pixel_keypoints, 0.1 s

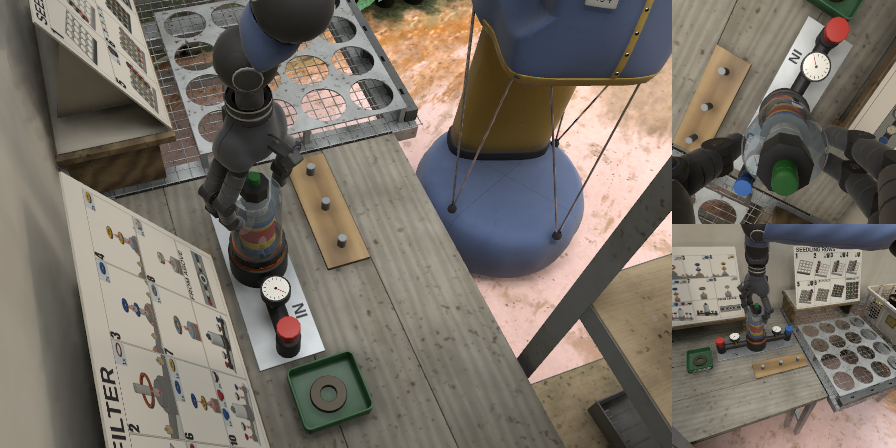R -121 -44 965, -6 56 83, -68 58 -45, 75, tips 0 -49 177, 15 49 178, -15 48 178. Base. Camera 981, 7 -56 -82

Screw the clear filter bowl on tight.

R414375500441440492394471508t500516498i500488499m500488499 B500500500
